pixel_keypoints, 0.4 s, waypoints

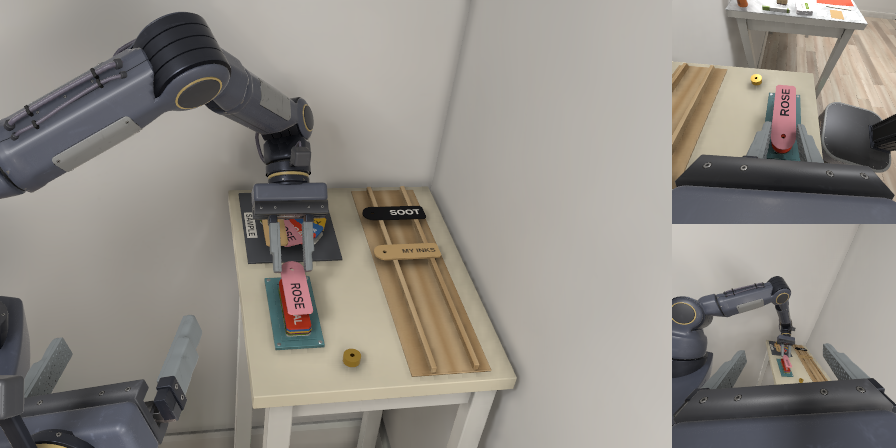R -175 99 638, 10 -54 84, 95 -19 -23, 110. L -65 60 1172, 6 98 -18, -98 2 -19, 35. Base. Camera 825, 10 -79 -61

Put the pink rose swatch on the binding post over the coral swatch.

R230850500218696500359660500 L452446503441563504471561502
